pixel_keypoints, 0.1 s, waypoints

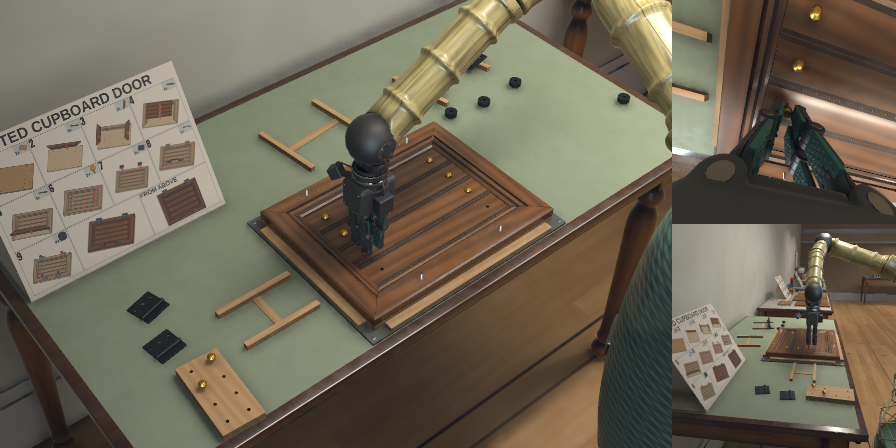R 57 24 1807, -1 71 70, 79 -43 44, 13. Base. Camera 1361, 1 -71 -70

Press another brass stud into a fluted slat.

R532450503525526503536517502 B500500500
